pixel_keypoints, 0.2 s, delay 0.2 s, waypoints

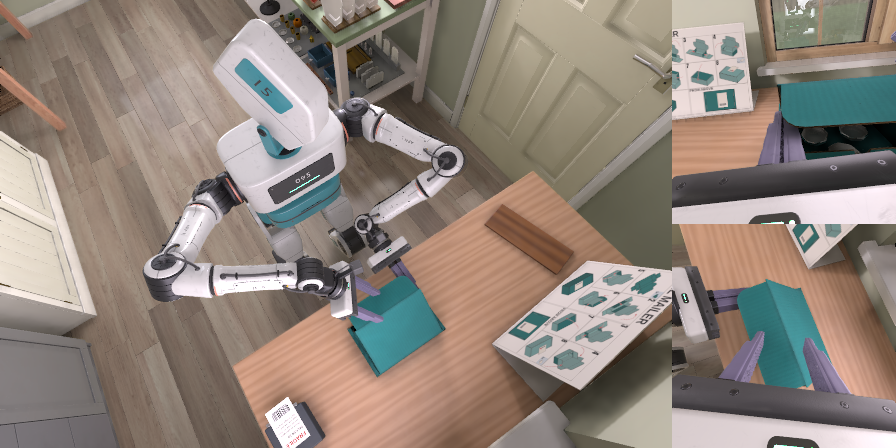R 106 217 962, 63 41 66, 5 83 -56, 63. L 238 207 1056, 56 81 -19, -83 52 -21, 2. Base. Camera 1954, -9 -40 -91

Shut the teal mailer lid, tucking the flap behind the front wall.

R533602498548592512560632515 L556553500578606501582602499 B500500500
